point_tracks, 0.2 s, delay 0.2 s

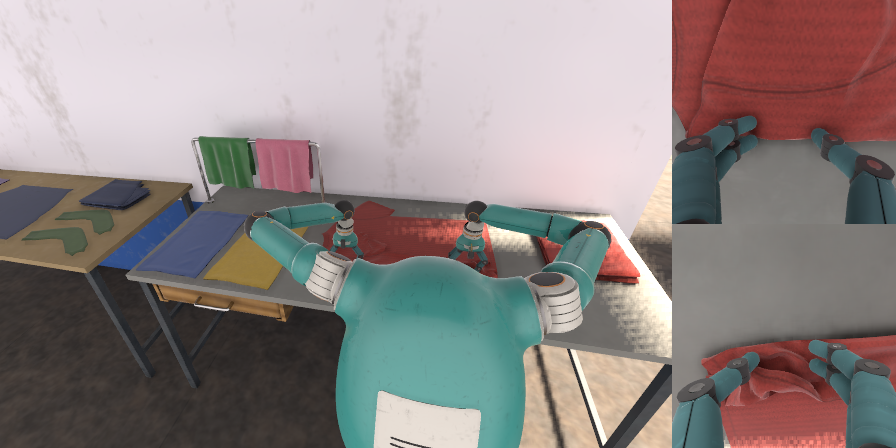R 456 157 1238, 6 83 55, -97 -9 23, 54, tips 0 -36 146, 12 35 146, -12 36 146. L 39 148 1333, 5 83 56, 97 10 -23, 59, tips 0 39 146, 12 -38 147, -12 -37 146. Base. Camera 1683, -6 -83 -55
0: (469.8, 240.3, 1.172)
1: (475.8, 268.9, 1.229)
2: (453.5, 266.4, 1.247)
3: (0.000, -0.036, 0.146)
4: (0.012, 0.035, 0.146)
5: (-0.012, 0.036, 0.146)
10: (344.2, 236.4, 1.266)
11: (355.6, 263.2, 1.324)
12: (335.1, 260.7, 1.342)
13: (0.000, 0.039, 0.146)
14: (0.012, -0.038, 0.147)
15: (-0.012, -0.037, 0.146)
base: (0.000, 0.000, 0.000)

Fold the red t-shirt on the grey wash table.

0: (457.6, 237.2, 1.190)
1: (464.1, 265.5, 1.248)
2: (442.2, 263.1, 1.265)
5: (-0.012, 0.036, 0.147)
10: (344.0, 236.6, 1.267)
11: (355.5, 263.5, 1.324)
12: (334.9, 260.9, 1.343)
14: (0.012, -0.040, 0.147)
